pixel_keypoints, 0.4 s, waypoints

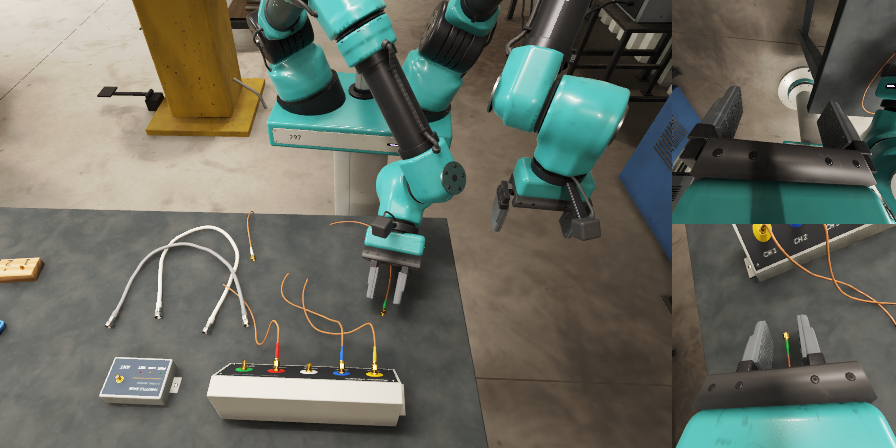R 80 115 692, -21 97 -14, -96 -18 19, 32. L 304 -5 653, 1 67 74, -99 -10 10, 94. Camera 633, -1 -67 -74

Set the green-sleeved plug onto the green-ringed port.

R561510520560617523535609520 L723404500
